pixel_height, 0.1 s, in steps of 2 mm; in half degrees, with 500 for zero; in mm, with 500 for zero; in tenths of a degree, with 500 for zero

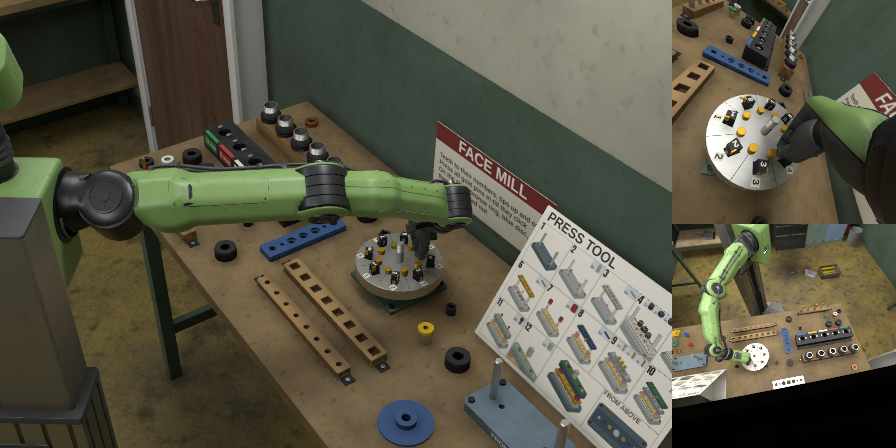R 165 1161 1365, 0 100 0, -28 0 96, 0, tips 14 41 124, 17 52 125, 6 43 68, -10 41 61. Base. Camera 2063, 0 62 78, 100 1 0

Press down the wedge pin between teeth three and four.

R417256447499502501501t502506498i501494498m500500501r500500500 B500500500
